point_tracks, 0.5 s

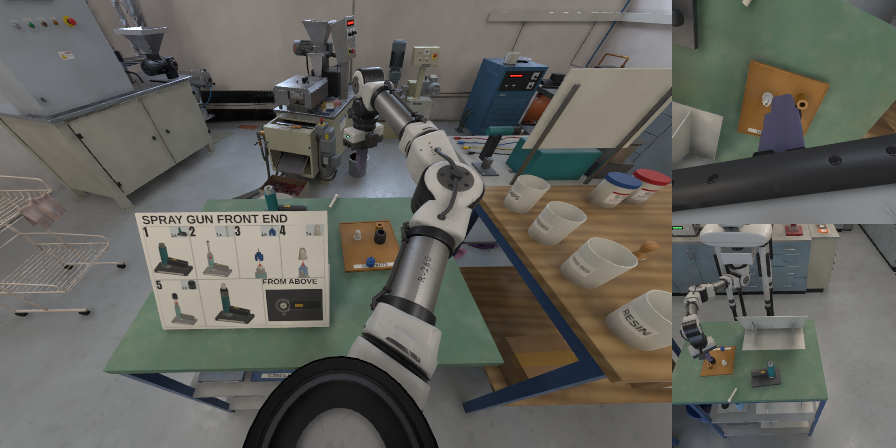R 77 -183 704, -1 72 70, 82 -39 42, 0. Base. Camera 593, 0 -71 -70
0: (363.3, 125.9, 0.620)
1: (357.2, 165.8, 0.700)
2: (362.1, 164.0, 0.708)
base: (0.000, 0.000, 0.000)

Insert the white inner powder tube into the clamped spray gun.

0: (359.3, 128.9, 0.634)
1: (348.5, 168.4, 0.710)
2: (362.9, 164.5, 0.728)
base: (0.000, 0.001, 0.000)
